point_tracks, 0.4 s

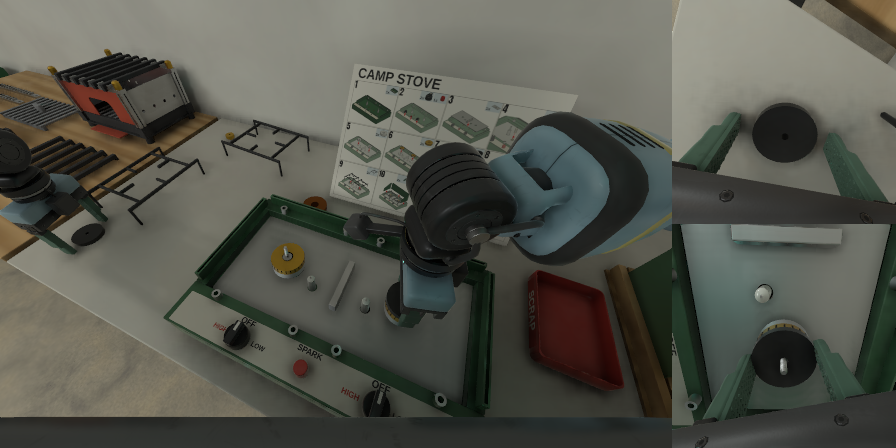R 105 110 382, 1 64 77, 15 -76 63, 57. L -560 18 573, 1 65 76, 15 -76 64, 82. Base. Head 0 49. Camera 1319, 0 -65 -76
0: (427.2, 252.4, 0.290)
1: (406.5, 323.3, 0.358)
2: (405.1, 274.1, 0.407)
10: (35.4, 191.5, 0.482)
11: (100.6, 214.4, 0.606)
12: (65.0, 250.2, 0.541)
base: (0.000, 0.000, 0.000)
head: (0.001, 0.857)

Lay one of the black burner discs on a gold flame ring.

0: (426.9, 253.0, 0.291)
1: (406.5, 331.3, 0.352)
2: (404.8, 268.6, 0.414)
10: (35.4, 191.5, 0.482)
11: (93.3, 221.7, 0.591)
12: (73.6, 241.5, 0.555)
head: (0.003, 0.856)
